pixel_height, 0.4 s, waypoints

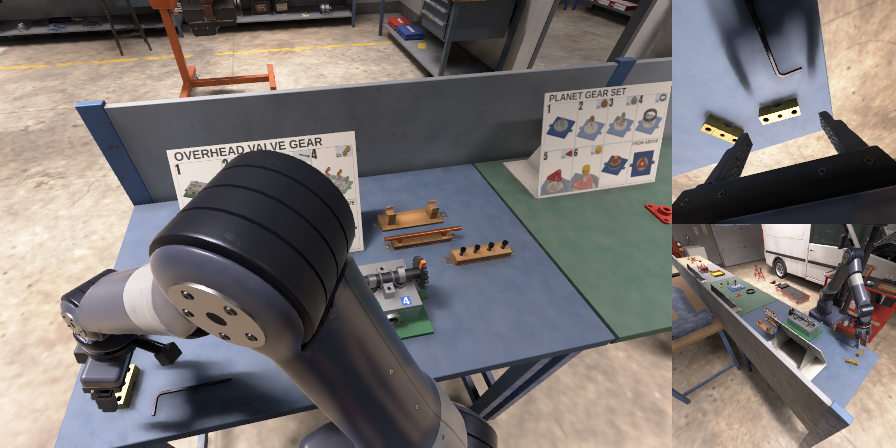R -366 578 205, -33 94 -5, 13 0 -99, 90. Base. Head -11 46. Camera 666, 0 72 70, 100 0 0

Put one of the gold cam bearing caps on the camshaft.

R108384064500501502500 B500500500
